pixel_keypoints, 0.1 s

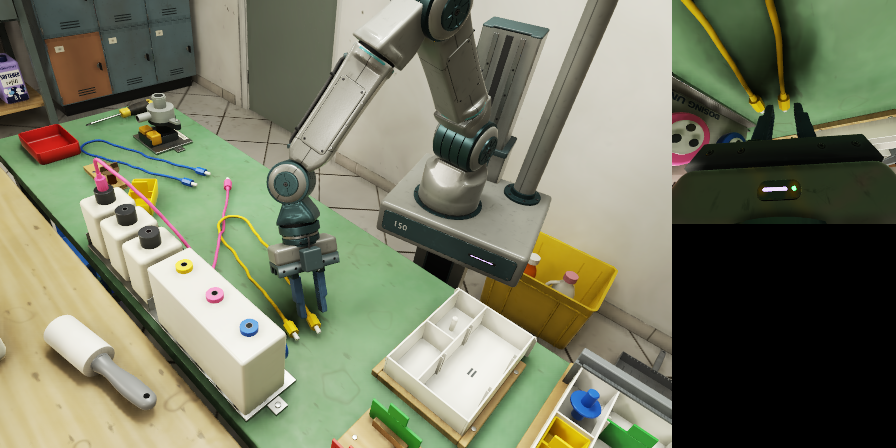R -42 146 803, 14 97 20, 89 -21 40, 28. Camera 1502, 9 -78 -62

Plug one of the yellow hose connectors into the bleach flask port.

R466536512463638510487628510
